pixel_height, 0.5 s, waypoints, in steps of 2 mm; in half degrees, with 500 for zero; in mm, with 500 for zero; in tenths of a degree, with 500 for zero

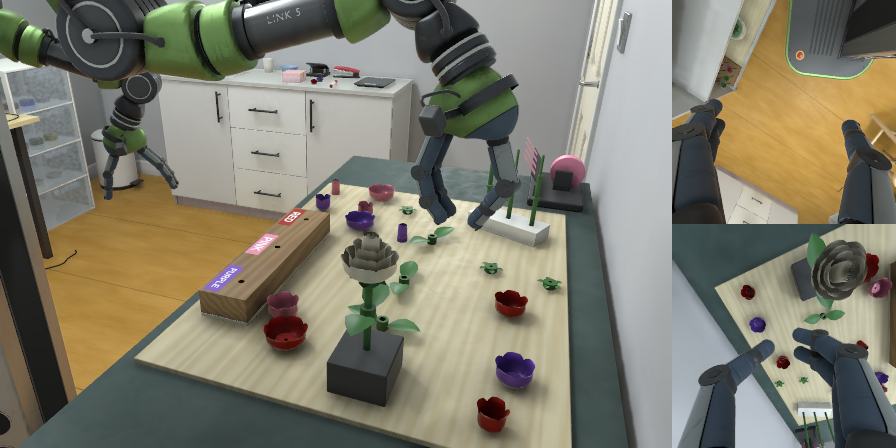R 138 233 540, 0 100 1, -80 -1 60, 20, tips 0 -19 145, 12 18 147, -12 18 147. L -444 439 1145, 15 99 3, -98 15 -15, 126, tips 0 75 145, 12 -74 147, -12 -74 147. Base. Camera 1308, 0 42 91, 100 0 0

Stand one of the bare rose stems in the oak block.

R459210537500500500501t500500501i500500500m500500500 L140186434 B548514671
